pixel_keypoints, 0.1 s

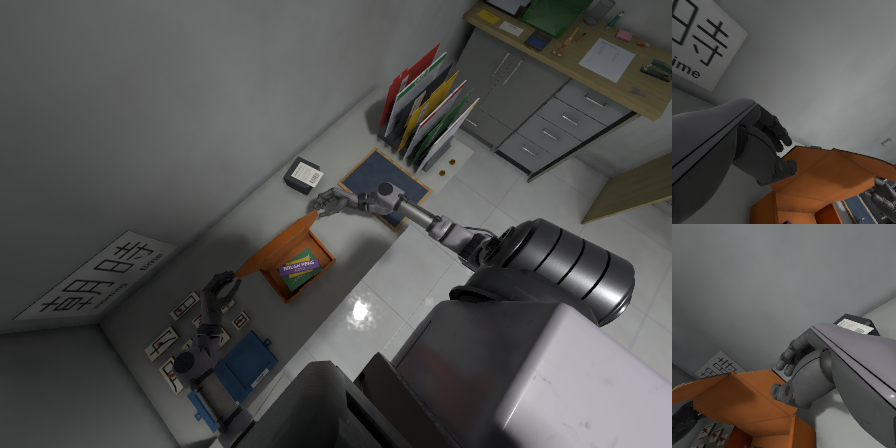R -56 -48 777, -82 57 3, -55 -80 24, 20, tips 15 29 124, 22 64 126, 5 64 125, -12 64 122, -32 65 110. L -322 173 703, 63 -64 43, 76 62 -19, 20, tips 15 -29 124, 22 -65 125, 5 -64 125, -12 -65 122, -32 -65 109. Base. Camera 901, 0 -31 -95

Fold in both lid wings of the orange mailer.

R508452494482488495477474496t500500500i500500501m500500500r500500500l500500500 L368622503404580505397570503t500499500i500500500m500500500r500500500l500500500 B500500500
